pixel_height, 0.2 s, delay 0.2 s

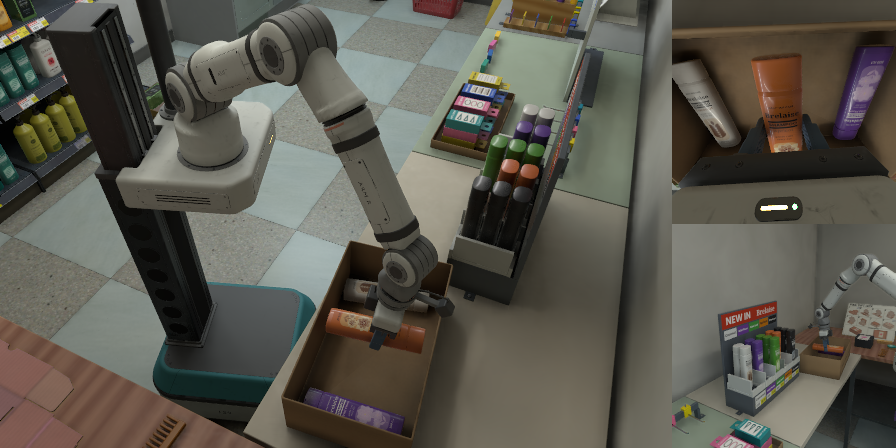R 75 838 548, -17 98 5, -27 0 -96, 48. Base. Camera 937, -1 71 71, 100 1 0

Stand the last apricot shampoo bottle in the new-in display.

R387298172493502489494 B500500500
